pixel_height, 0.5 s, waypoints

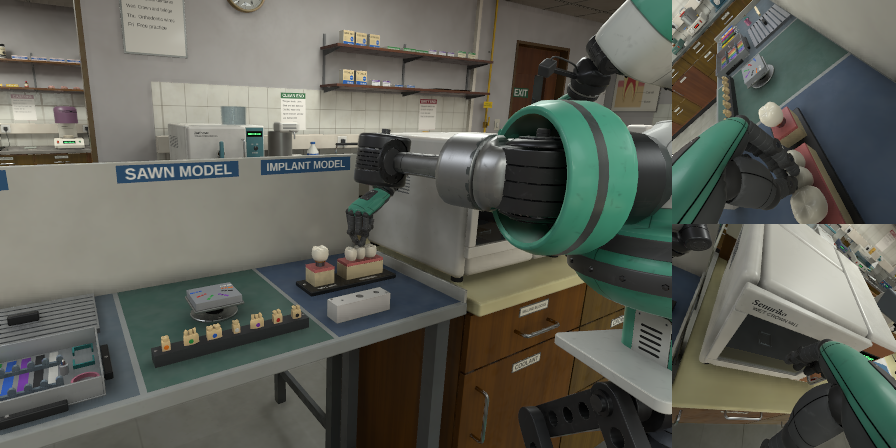R 456 78 933, 0 100 0, -14 0 99, 96, tips 15 -12 123, 21 106 124, 4 106 125, -13 107 122, -28 104 102. L 66 309 1060, 0 100 0, 85 0 53, 0, tips 15 -39 125, 24 -50 125, 6 -51 126, -10 -40 66, -21 -39 59. Base. Camera 411, 0 24 97, 100 -2 0

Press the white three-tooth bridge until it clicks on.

L359242094t500495499i500502500m499503498r500500495l501499495
